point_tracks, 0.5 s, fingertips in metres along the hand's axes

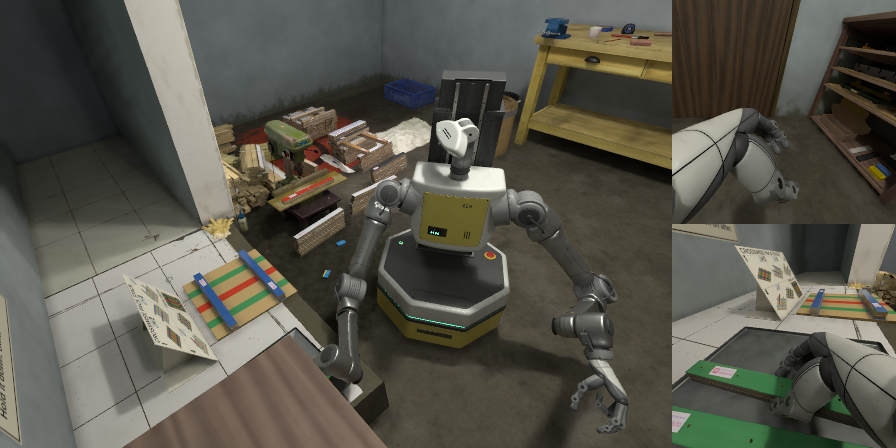R -169 539 1167, -40 90 18, -69 -42 59, 29, tips 15 27 135, 26 72 136, 7 72 136, -11 43 72. L 650 497 941, -57 82 9, -58 -47 66, 50, tips 13 -17 134, 25 -84 135, 7 -84 136, -11 -44 71. Base. Camera 1159, -5 -79 -61
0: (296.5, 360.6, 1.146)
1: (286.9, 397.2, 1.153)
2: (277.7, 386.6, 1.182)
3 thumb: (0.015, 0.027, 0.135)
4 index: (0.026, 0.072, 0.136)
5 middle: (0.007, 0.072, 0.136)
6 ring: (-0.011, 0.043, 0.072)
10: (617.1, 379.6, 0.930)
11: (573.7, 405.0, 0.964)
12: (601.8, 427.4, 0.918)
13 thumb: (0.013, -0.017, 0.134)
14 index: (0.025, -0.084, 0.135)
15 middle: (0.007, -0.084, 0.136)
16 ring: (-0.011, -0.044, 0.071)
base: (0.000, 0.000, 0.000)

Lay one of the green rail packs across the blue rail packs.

0: (296.2, 359.5, 1.143)
1: (284.9, 394.3, 1.155)
2: (278.9, 387.5, 1.174)
3 thumb: (0.019, 0.065, 0.119)
4 index: (0.023, 0.052, 0.129)
5 middle: (0.006, 0.054, 0.128)
6 ring: (-0.011, 0.043, 0.067)
10: (617.2, 379.6, 0.930)
11: (573.6, 404.9, 0.964)
12: (602.0, 427.5, 0.918)
13 thumb: (0.013, -0.018, 0.134)
15 middle: (0.007, -0.084, 0.135)
base: (0.000, 0.000, 0.001)
